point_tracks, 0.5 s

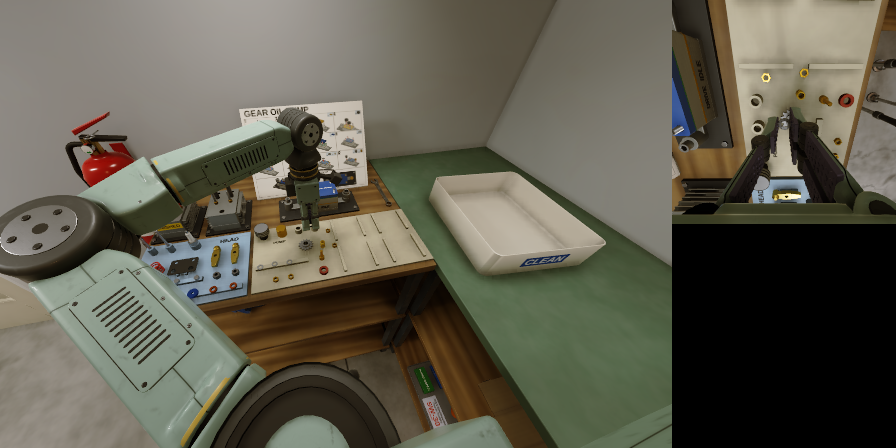R -70 -8 608, 0 72 69, 22 68 -70, 13. Camera 511, 0 -71 -70
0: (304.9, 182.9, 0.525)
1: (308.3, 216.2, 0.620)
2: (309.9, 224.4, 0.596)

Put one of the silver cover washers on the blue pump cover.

0: (318.6, 147.9, 0.580)
1: (319.7, 183.5, 0.674)
2: (321.5, 189.4, 0.653)
